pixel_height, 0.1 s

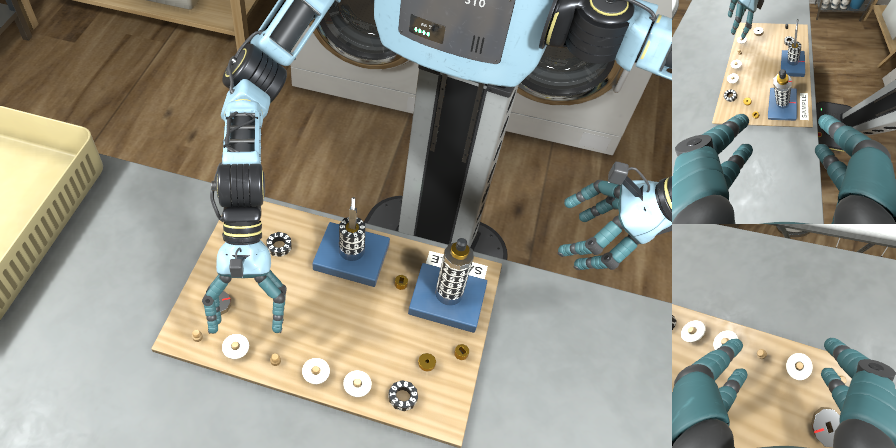R -142 1007 546, 1 76 -65, -100 0 -1, 85, tips 19 -51 131, 19 50 131, -19 51 131, -19 -50 131. L 353 831 596, -62 76 18, 28 0 96, 72, tips 19 44 131, 19 -44 131, -19 -44 131, -19 44 131. Camera 1111, 0 81 59, 100 0 0

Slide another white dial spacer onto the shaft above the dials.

R232336077499501501501t500500500i500500500m500501500r500499500 L577231280500500500500t500500500i500499500m500500500r500500500
